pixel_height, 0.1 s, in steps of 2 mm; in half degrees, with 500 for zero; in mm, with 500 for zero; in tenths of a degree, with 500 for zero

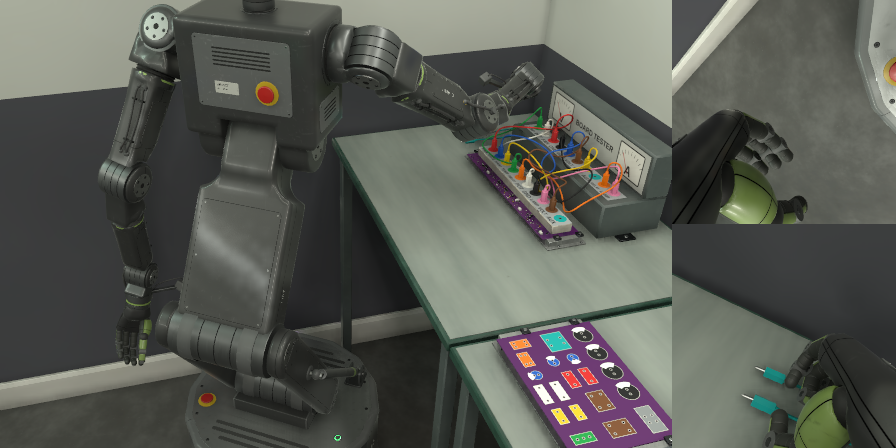R 370 838 1702, -27 96 -8, -25 1 97, 13, tips 18 27 106, 17 66 107, 6 43 74, -10 40 66, -21 39 60. L -496 1229 1249, 6 65 -76, 41 -71 -58, 36, tips 15 -21 124, 21 -72 126, 4 -73 125, -12 -73 122, -27 -75 109. Base. Camera 1668, 0 55 83, 100 1 0

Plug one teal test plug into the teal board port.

R471137407500500500500t500500500i500500500m500500500r500500501l500501499 L139358219500500500501t500500500i500500500m500499500r500500500l500499500
